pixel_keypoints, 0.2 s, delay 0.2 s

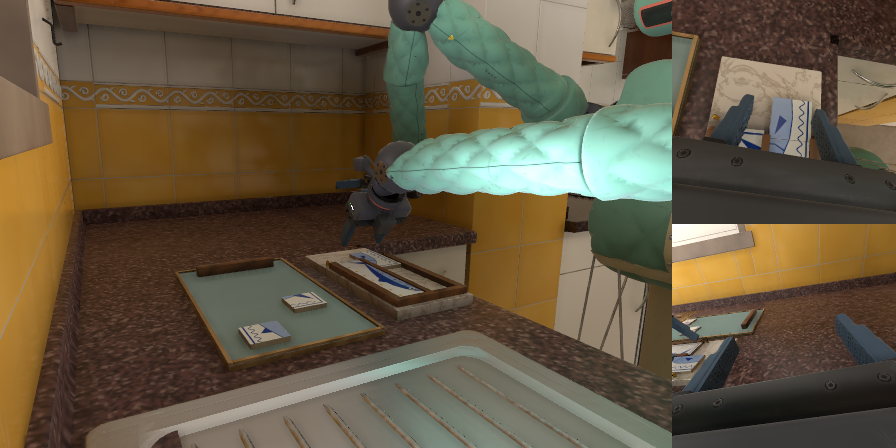R 43 -92 1193, -85 11 -51, -52 -24 82, 110. L 53 28 929, -27 59 76, 92 -7 38, 66. Camera 1189, 0 -98 -20

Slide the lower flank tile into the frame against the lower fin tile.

R551441499530453499502440499 L499459377527535360477533403
